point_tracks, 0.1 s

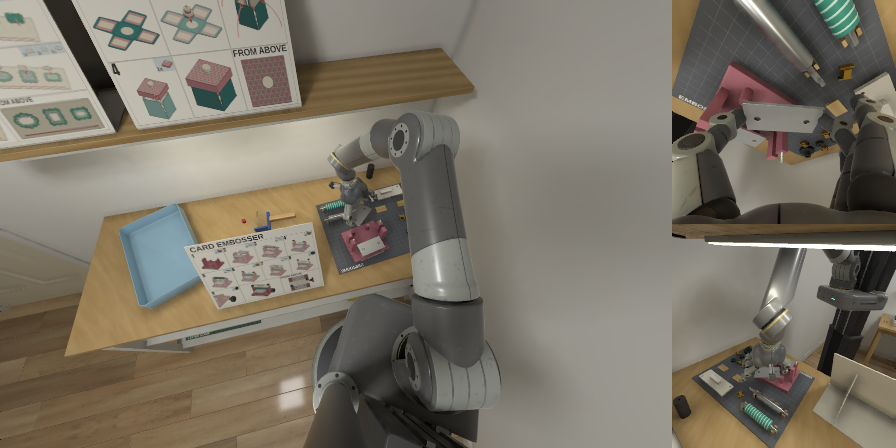R 98 -51 1020, 27 60 75, 51 -76 42, 99, tips 0 -64 176, 30 95 177, 0 58 178, -30 95 176. Base. Head 20 61. Camera 977, 0 -49 -87
0: (351.9, 191.2, 0.930)
1: (351.4, 221.5, 0.996)
2: (364.5, 200.9, 1.045)
3: (0.000, -0.064, 0.176)
4: (0.030, 0.095, 0.177)
5: (0.000, 0.058, 0.178)
6: (-0.030, 0.095, 0.176)
base: (0.000, 0.000, 0.000)
head: (0.353, 1.058)

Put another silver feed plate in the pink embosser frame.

0: (352.8, 192.8, 0.927)
1: (347.6, 221.3, 0.997)
2: (365.9, 207.8, 1.029)
3: (0.000, -0.052, 0.176)
5: (0.000, 0.042, 0.178)
